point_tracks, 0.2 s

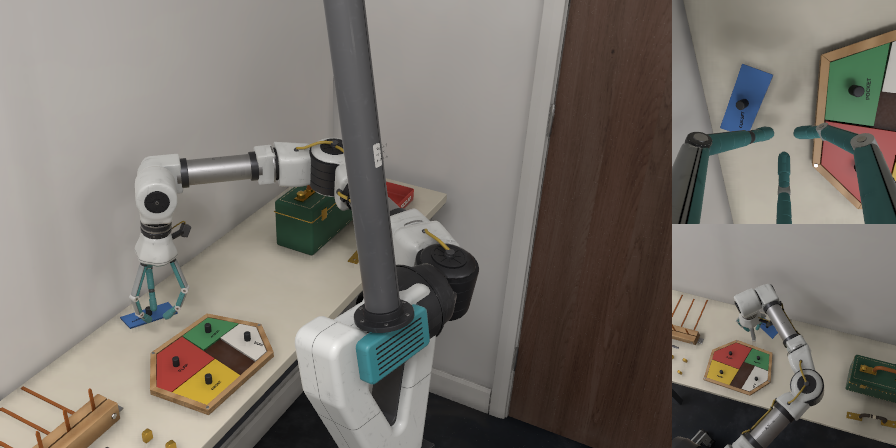R -376 186 1658, -12 84 52, 42 52 -74, 28, tips 0 -20 199, 18 10 199, -18 10 199. Base. Camera 1861, 0 -86 -51
0: (155.2, 265.0, 1.595)
1: (152.4, 304.9, 1.676)
2: (158.3, 318.8, 1.640)
3: (0.000, -0.020, 0.199)
4: (0.018, 0.010, 0.199)
5: (-0.018, 0.010, 0.199)
base: (0.000, 0.000, 0.000)

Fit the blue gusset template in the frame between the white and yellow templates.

0: (149.1, 253.3, 1.638)
1: (147.4, 292.1, 1.720)
2: (150.2, 305.9, 1.682)
4: (0.018, 0.011, 0.199)
5: (-0.017, 0.010, 0.199)
